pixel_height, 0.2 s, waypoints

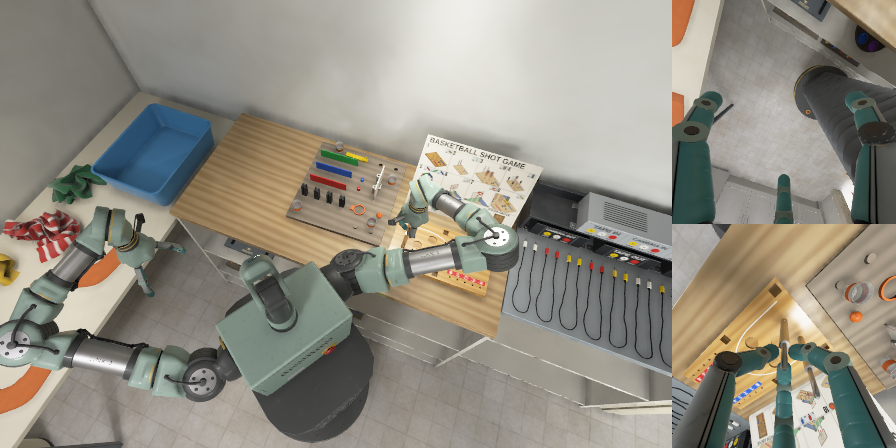R 256 1106 595, 0 100 0, 6 0 100, 14, tips 0 -15 146, 13 7 146, -13 7 146. L -517 948 392, 0 100 0, 81 0 59, 142, tips 0 82 147, 71 -41 147, -71 -41 147. Base. Camera 1277, 0 87 49, 100 0 0

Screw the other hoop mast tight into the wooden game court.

R409228170500500500500t500501500i500500500m500501500 L154264329500500500500 B500500500
